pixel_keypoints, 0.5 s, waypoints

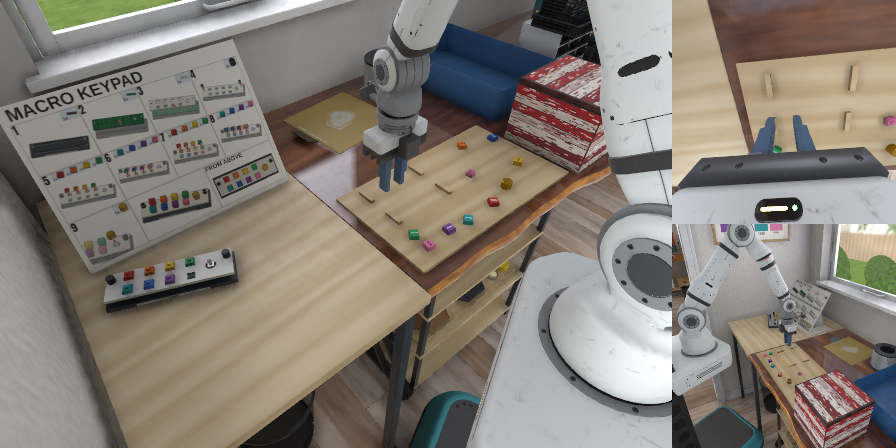R 106 -83 804, 3 71 70, 80 -44 42, 26. Base. Camera 577, -4 -72 -70

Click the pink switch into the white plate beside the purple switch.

R646321588627407579639392581 B500500500
